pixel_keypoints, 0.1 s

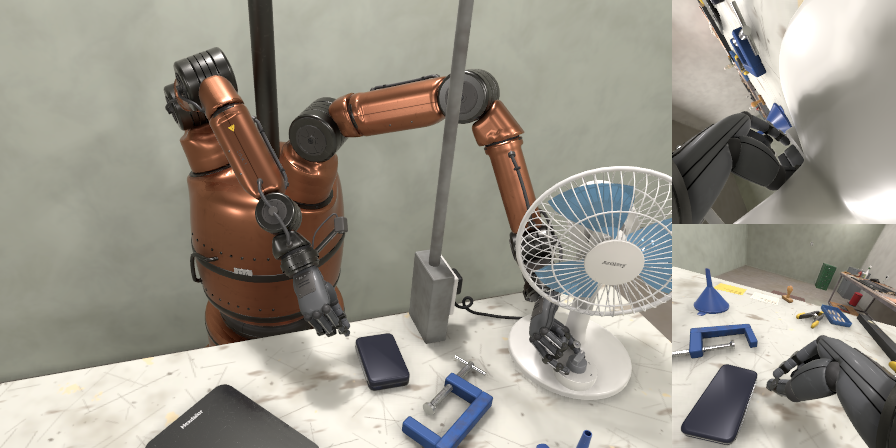R 14 171 940, 55 72 42, -4 53 -85, 0, tips 13 31 105, 13 48 106, 5 37 62, -8 34 56. L 396 230 956, 61 74 -27, 75 -42 51, 21, tips 15 -16 105, 14 -62 105, 5 -37 55, -8 -34 50. Camera 754, 1 -84 -54

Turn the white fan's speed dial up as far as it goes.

R466579500507644502507659498t500500500i500500500m500500499r500500500 L682621498740690503727714499t500500500i500501500m500500500r500500499
